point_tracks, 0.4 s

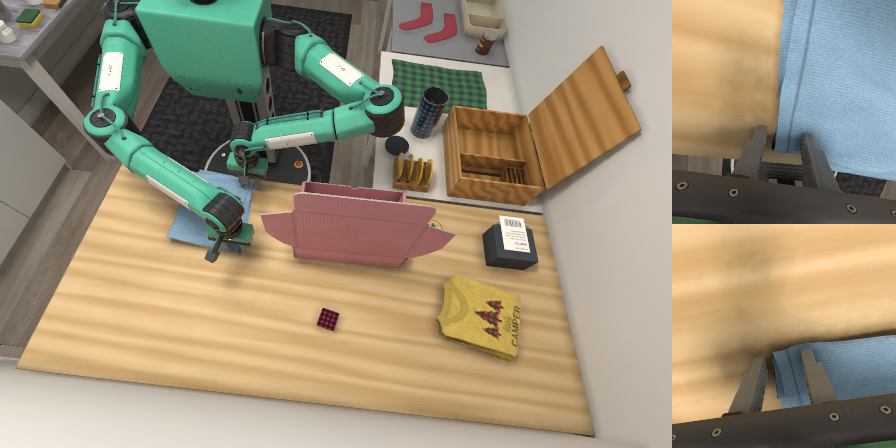R -293 65 920, -15 45 88, -98 -16 -9, 36. L -279 -127 1022, -17 48 86, -98 -17 -10, 36. Base. Camera 888, 7 -46 -89
0: (228.7, 227.5, 0.814)
1: (244.5, 246.7, 0.923)
2: (225.0, 243.7, 0.918)
10: (246.4, 159.7, 0.919)
11: (240.4, 182.4, 1.019)
12: (257.7, 185.6, 1.024)
base: (0.000, 0.000, 0.000)

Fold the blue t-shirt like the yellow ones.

0: (229.2, 228.6, 0.820)
1: (244.8, 247.5, 0.928)
2: (225.4, 244.6, 0.923)
10: (246.6, 160.8, 0.923)
11: (240.6, 183.3, 1.023)
12: (257.8, 186.4, 1.029)
